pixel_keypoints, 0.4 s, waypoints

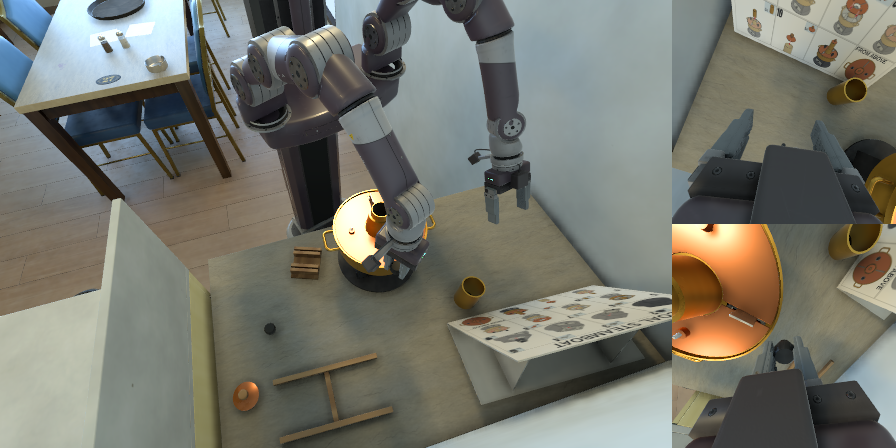R 135 96 738, 6 57 82, 79 48 -38, 27. L 436 -33 840, 26 85 46, -89 39 -21, 84. Base. Camera 877, -5 -56 -83

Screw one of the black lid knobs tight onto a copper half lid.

R575462500559510493576514509 L669414500654491500686467500 B500500500
